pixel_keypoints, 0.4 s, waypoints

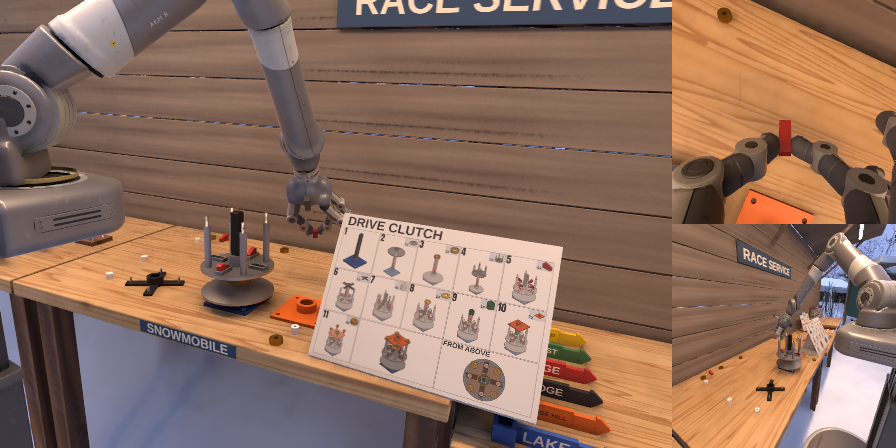R -57 10 1179, 7 72 69, 100 -4 -5, 7, tips 0 -15 175, 30 94 177, 0 15 178, -30 94 176. Base. Camera 496, 5 -96 -27

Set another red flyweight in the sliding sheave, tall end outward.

R472456430464509434471508441t500509496i500500500m500486494r500500500 B500500500
